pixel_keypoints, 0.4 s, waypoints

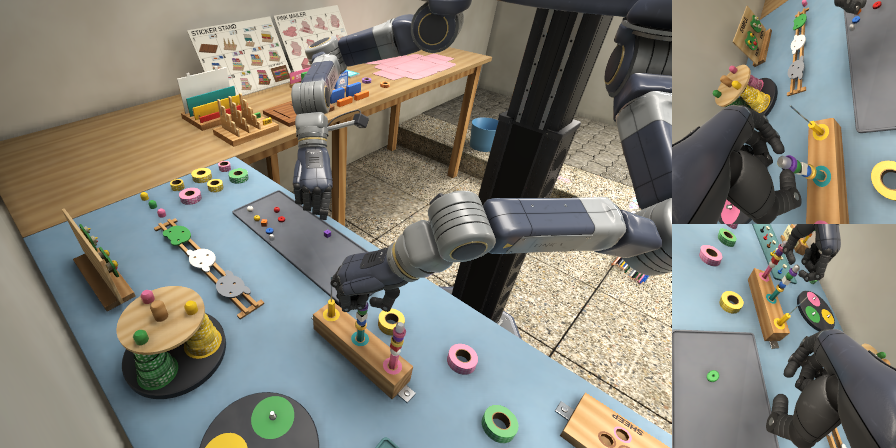R -29 -24 841, 0 80 59, 6 59 -80, 11, tips 17 28 106, 18 65 108, 7 43 74, -10 40 66, -21 39 60. L 43 132 646, -2 78 62, 95 22 -24, 10, tips 17 -29 107, 18 -64 108, 6 -44 74, -10 -41 64, -22 -39 58. Base. Camera 1444, 0 -79 -62

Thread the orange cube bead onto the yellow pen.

R484407500485475503486489497t500500500m500500500r500499499l500500500 L532536502534615512518622487t500500500i500500500m500500499r499500502l500500502 B500500500
